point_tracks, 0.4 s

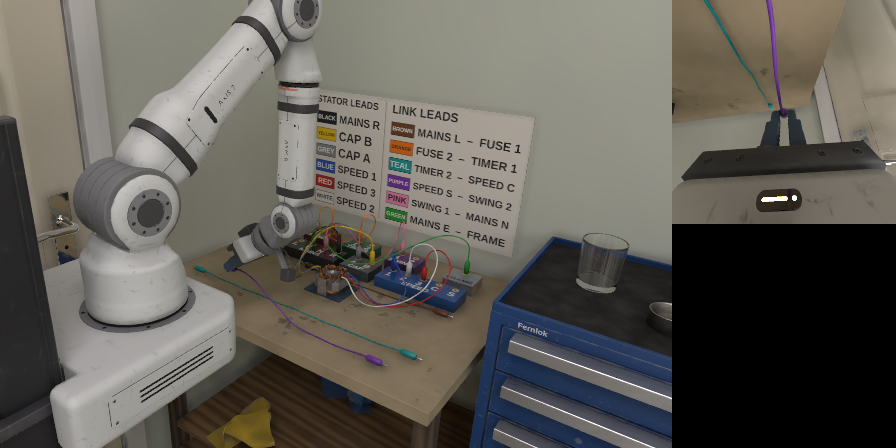R -223 87 1176, -64 44 63, -60 23 -77, 11. Base. Camera 602, 3 -93 -36
0: (262.9, 240.2, 1.100)
1: (237.3, 261.3, 1.188)
2: (226.7, 265.4, 1.164)
base: (0.000, 0.000, 0.000)

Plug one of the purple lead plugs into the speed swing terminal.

0: (289.7, 197.0, 1.085)
1: (267.5, 233.0, 1.164)
2: (260.4, 234.7, 1.149)
